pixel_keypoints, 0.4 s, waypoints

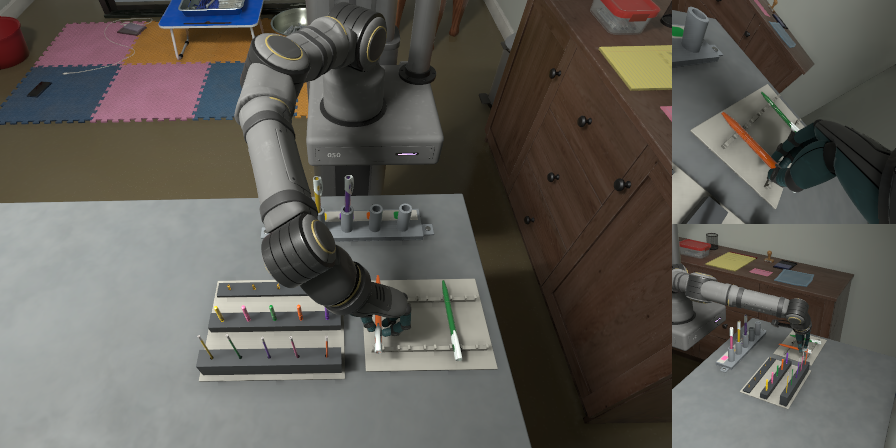R 62 146 589, -3 66 76, 100 3 0, 7, tips 13 29 105, 20 49 105, 5 48 105. Base. Camera 602, -2 -62 -79

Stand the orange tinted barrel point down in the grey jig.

R581458530539561475551570473t501505498i499499499m501497499 B500500500
